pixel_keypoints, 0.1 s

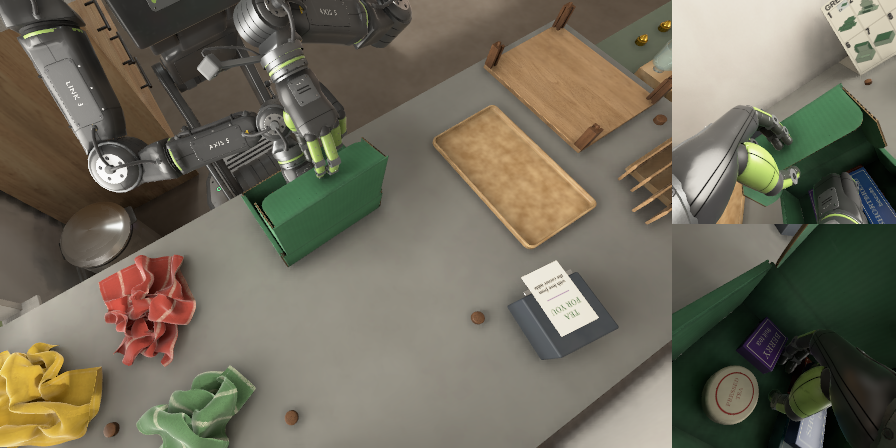R -39 -32 804, -3 48 87, 63 69 -36, 34, tips 15 26 123, 23 76 125, 6 72 124, -10 40 62, -21 40 55. L -32 -103 604, 14 61 78, -53 -62 58, 30, tips 15 -25 124, 23 -69 125, 6 -70 124, -10 -40 65, -21 -40 59. Base. Camera 741, -6 -39 -92

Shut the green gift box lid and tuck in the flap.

R481434517471466516488493516t500494501i500499500m500503500r500500498l500500499 L464296449470381464488409461t500502500i500497500m500499501r500500501l500501501 B500500500
